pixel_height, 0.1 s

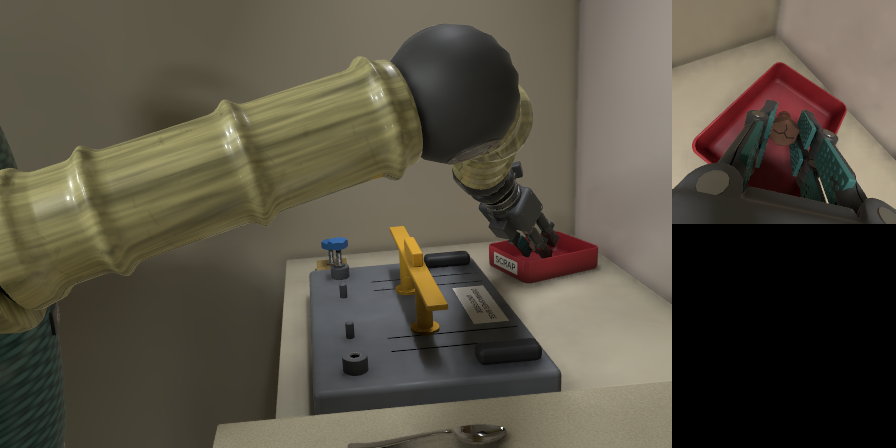R 329 375 1122, 52 71 47, 67 0 -74, 27. Base. Camera 380, -2 27 96, 100 8 0

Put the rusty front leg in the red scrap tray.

R537241005500501500473
